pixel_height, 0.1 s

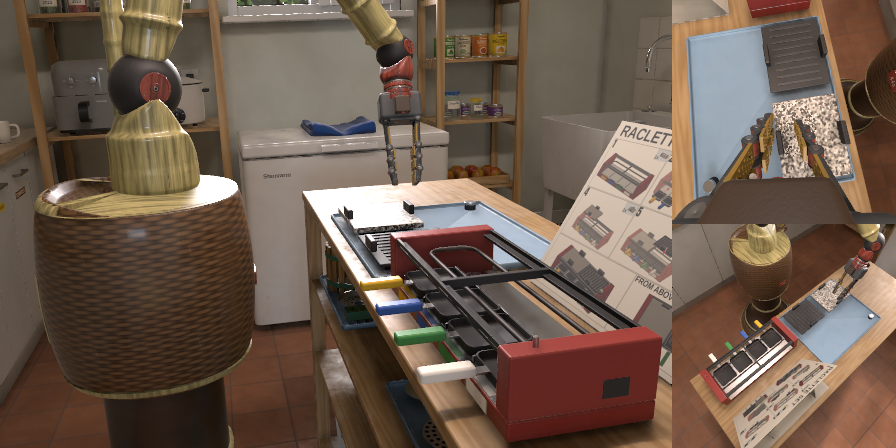R 138 284 1343, 3 92 -40, -100 1 -7, 33. Camera 408, -1 28 96, 100 4 0

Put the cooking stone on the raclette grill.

R403172119501491500500
